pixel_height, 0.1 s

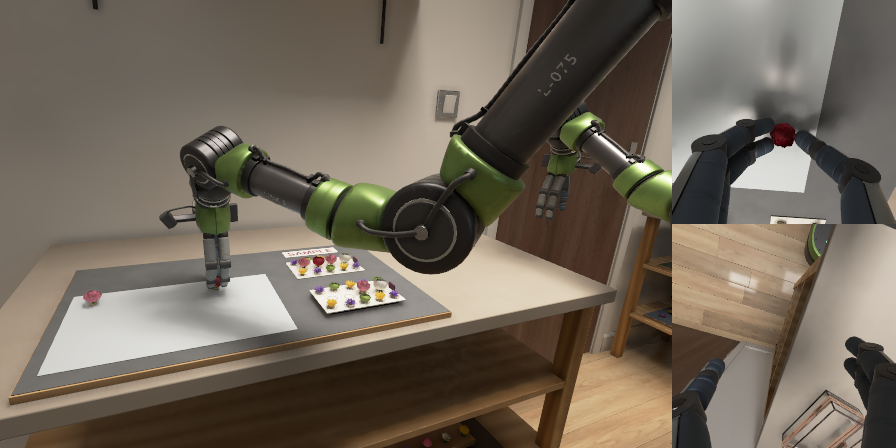R 556 214 953, 0 100 -1, -70 0 -71, 123, tips 0 -71 145, 12 70 146, -12 70 146. L -207 298 661, 1 100 0, -39 0 92, 20, tips 0 20 146, 12 -18 147, -12 -17 147. Base. Camera 337, 1 28 96, 100 -4 0

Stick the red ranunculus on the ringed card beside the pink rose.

R553208124500500500501t500500500i500501500m500501500 L215274039500500500484t500496499i500504499m500500499 B500500500
